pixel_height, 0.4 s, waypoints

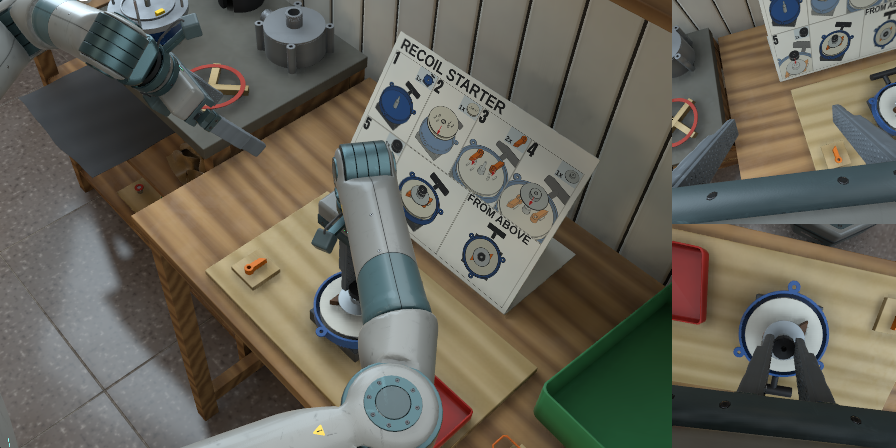R 36 983 700, -1 100 -1, -70 0 72, 27. L -158 837 918, 50 80 33, 55 0 -84, 128. Base. Camera 1089, 0 76 65, 100 0 0

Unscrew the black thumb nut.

R359285108501420500494 L233120252 B500500500
